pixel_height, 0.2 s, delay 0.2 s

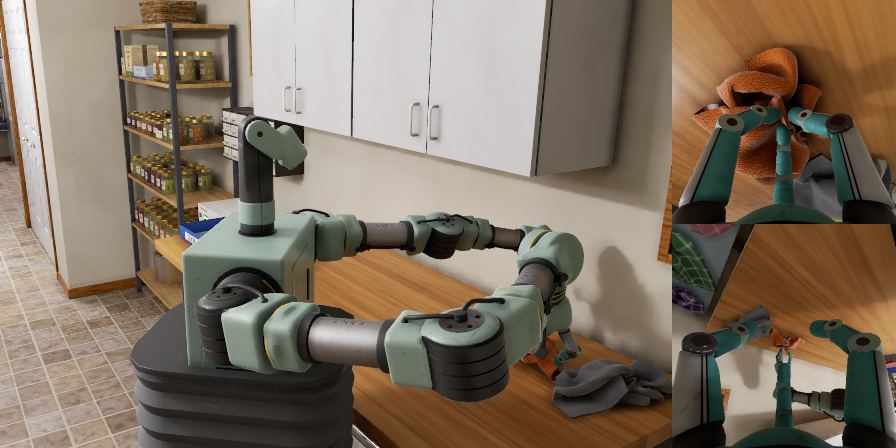R 359 514 1012, 14 87 48, -70 -25 67, 67, tips 0 -41 147, 35 21 146, -36 21 146. L 511 718 1504, -3 100 -1, 89 3 46, 12, tips 0 14 145, 13 -7 145, -12 -7 145. Base. Camera 765, 0 28 96, 100 -1 0

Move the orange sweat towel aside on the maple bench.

R536345250500500500501t500500500i500500500m500500500 L528329047501500497492t500481489i477513484m523513484 B500500500
